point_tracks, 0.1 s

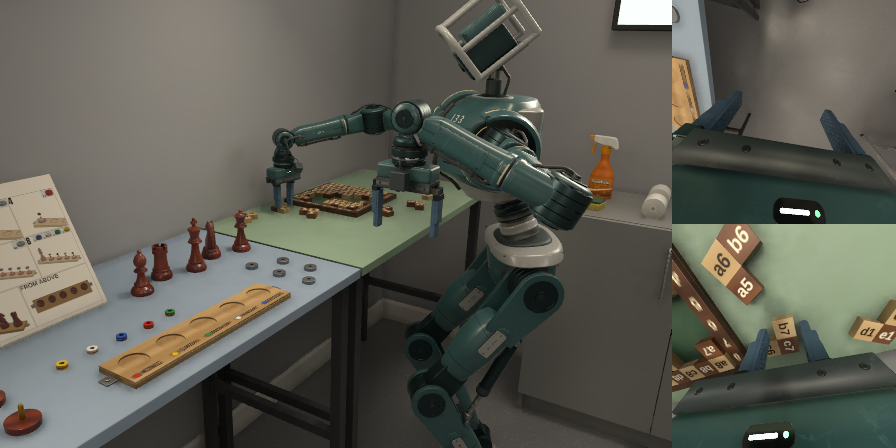R -169 -68 1947, -2 95 31, -63 23 -74, 43. L 134 2 1163, -2 95 30, 84 18 -51, 110. Base. Camera 1373, 2 -95 -31
0: (282.5, 165.6, 1.910)
1: (289.6, 199.9, 1.971)
2: (276.0, 204.0, 1.924)
10: (407.5, 163.1, 1.127)
11: (435.4, 230.3, 1.130)
12: (374.8, 218.3, 1.196)
base: (0.000, 0.000, 0.000)

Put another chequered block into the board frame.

0: (282.5, 167.4, 1.912)
1: (289.6, 201.7, 1.972)
2: (276.0, 205.8, 1.926)
